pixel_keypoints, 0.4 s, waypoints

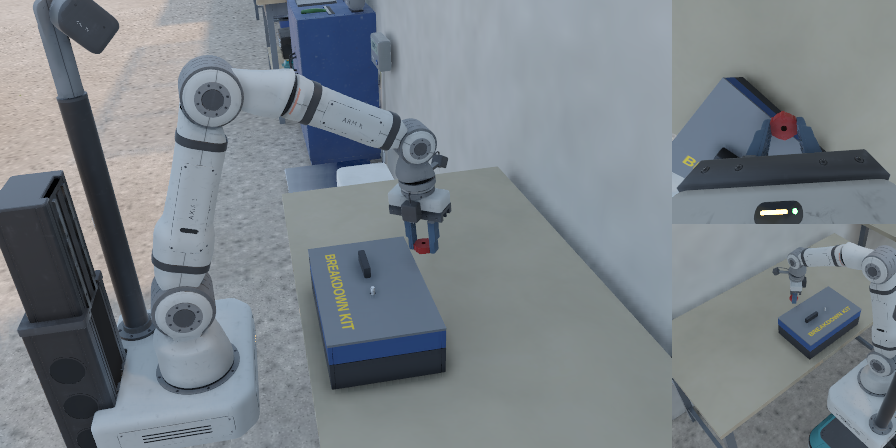R 174 40 1254, 15 85 50, 83 16 -53, 35. Base. Camera 813, -7 -87 -49

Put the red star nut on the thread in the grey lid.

R566441470562524462584520482
